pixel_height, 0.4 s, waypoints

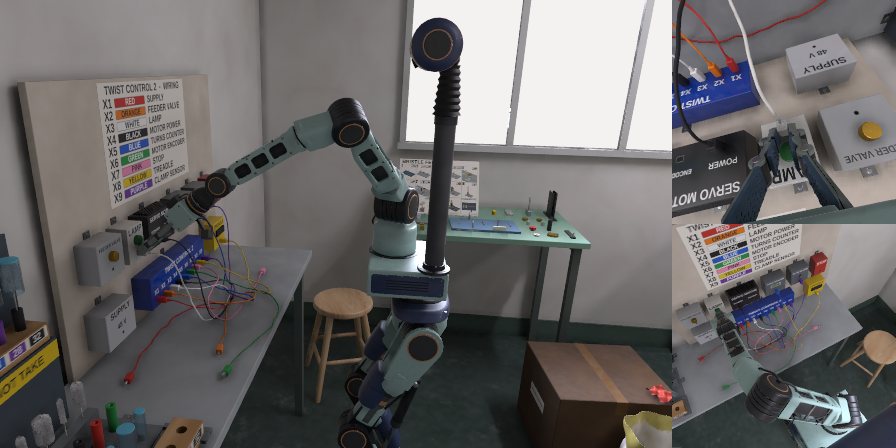R -496 470 1254, -76 65 9, -12 -1 -99, 15. Base. Camera 744, 1 30 95, 100 -2 0

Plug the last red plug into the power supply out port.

R147245274500500501512 B500500500
